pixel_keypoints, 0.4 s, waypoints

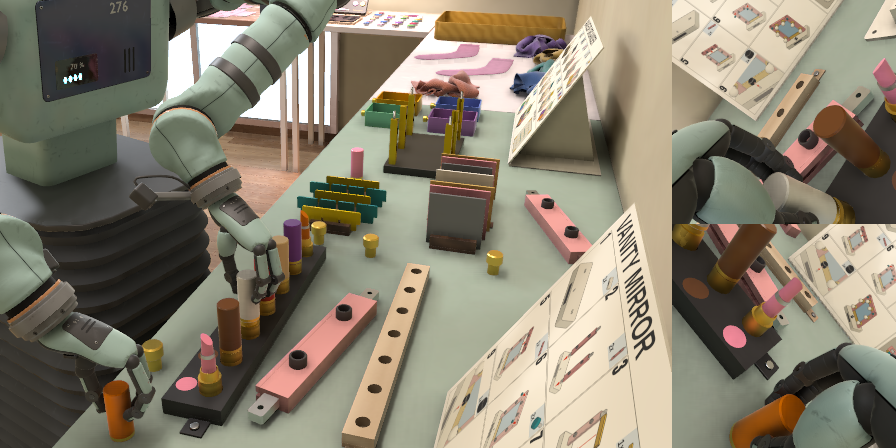R -226 187 694, -2 90 44, 99 8 -13, 19, tips 13 23 104, 20 55 106, 6 54 105. L -106 80 818, -2 90 43, -86 -23 45, 19, tips 13 -22 105, 20 -54 105, 6 -53 104. Base. Camera 513, 1 -90 -43

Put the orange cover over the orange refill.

R267621500272765499293770501t501511497i499494499m500494498 L408465502398592503427607500t501501500i500499500m500498500 B500500500
